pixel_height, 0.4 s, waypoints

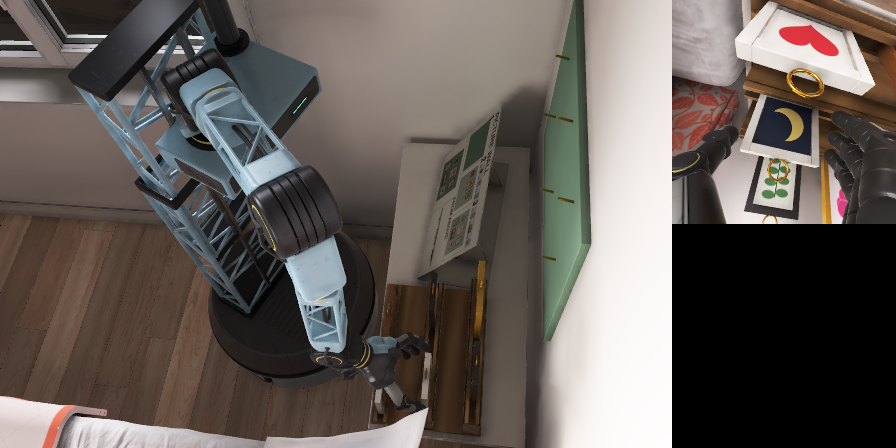R -30 1537 442, 61 79 -7, -4 13 99, 121, tips 0 -73 176, 30 71 178, 0 71 178, -30 71 178. Camera 1674, -12 86 49, 99 14 0

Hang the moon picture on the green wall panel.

R417378128500500500501t500500500i500500500m500500500r500500500
